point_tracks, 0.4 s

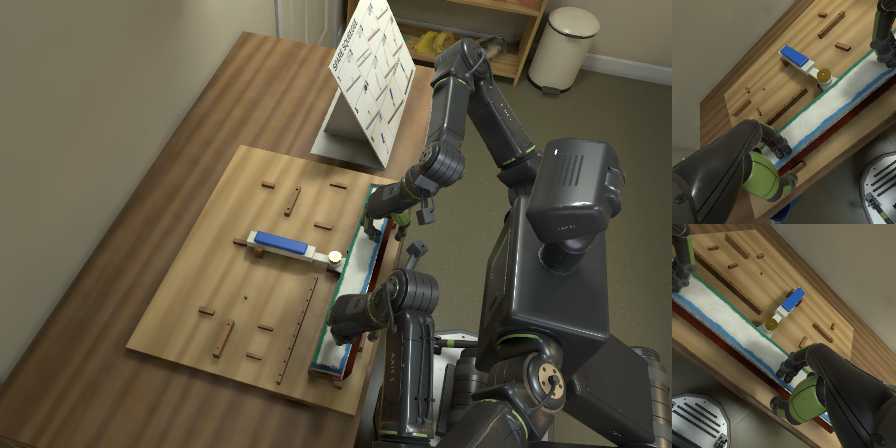R 107 23 1095, 13 63 76, -97 -7 22, 28, tips 15 25 124, 24 68 125, 6 68 126, -10 40 66, -21 39 59. L 43 196 958, 13 65 75, 92 20 -33, 28, tips 15 -26 124, 24 -68 126, 6 -69 125, -10 -40 66, -22 -39 60. Base. Camera 945, 4 -61 -79
0: (382.9, 195.1, 1.003)
1: (398.2, 235.0, 1.090)
2: (375.0, 233.4, 1.100)
3: (0.015, 0.025, 0.124)
4: (0.024, 0.068, 0.125)
5: (0.006, 0.068, 0.126)
6: (-0.010, 0.040, 0.066)
7: (-0.021, 0.039, 0.059)
10: (351.9, 294.9, 0.869)
11: (371.4, 335.2, 0.950)
12: (346.7, 328.1, 0.966)
13: (0.015, -0.026, 0.124)
14: (0.024, -0.068, 0.126)
15: (0.006, -0.069, 0.125)
16: (-0.010, -0.040, 0.066)
17: (-0.022, -0.039, 0.060)
base: (0.000, 0.000, 0.000)

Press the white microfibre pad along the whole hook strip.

0: (385.3, 186.9, 1.021)
1: (400.1, 226.8, 1.108)
2: (377.3, 225.3, 1.118)
3: (0.015, 0.026, 0.124)
6: (-0.010, 0.040, 0.067)
10: (355.4, 283.5, 0.887)
11: (374.3, 323.9, 0.968)
12: (350.0, 317.3, 0.984)
13: (0.015, -0.025, 0.124)
14: (0.023, -0.069, 0.126)
15: (0.006, -0.068, 0.125)
17: (-0.021, -0.039, 0.060)
